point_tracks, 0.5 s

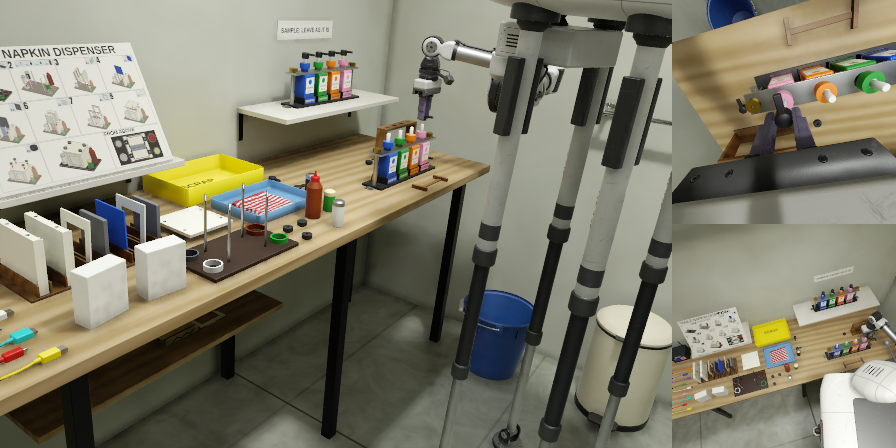R 292 -362 1993, -9 92 38, -59 26 -77, 23. Base. Camera 581, 8 -92 -38
0: (427.5, 78.1, 1.947)
1: (425.4, 113.8, 2.009)
2: (419.3, 115.3, 1.976)
base: (0.000, 0.000, 0.000)

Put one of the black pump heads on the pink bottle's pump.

0: (426.9, 83.7, 1.954)
1: (423.1, 119.4, 2.007)
2: (420.3, 120.2, 1.992)
